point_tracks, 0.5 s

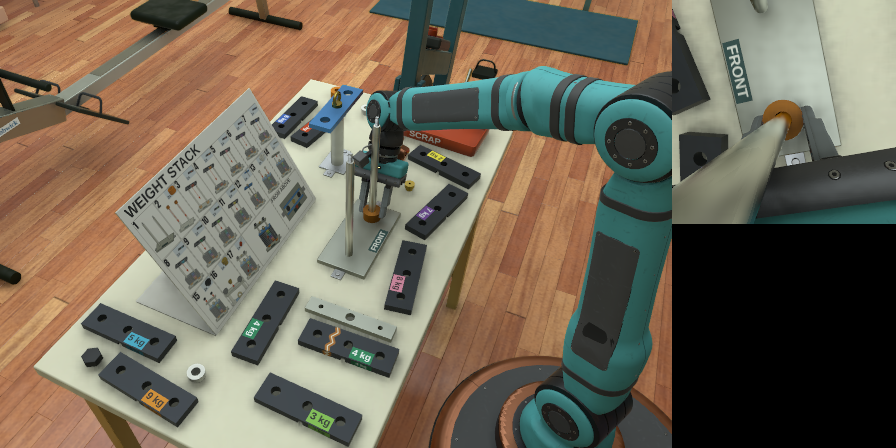R 83 -33 1279, -14 90 41, -90 -29 33, 38. Base. Camera 914, 0 -71 -71
0: (381.2, 157.4, 1.230)
1: (383.8, 211.8, 1.269)
2: (360.1, 204.6, 1.288)
base: (0.000, 0.000, 0.000)

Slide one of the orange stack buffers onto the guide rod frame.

0: (381.2, 157.8, 1.230)
1: (388.3, 213.5, 1.266)
2: (355.8, 203.6, 1.292)
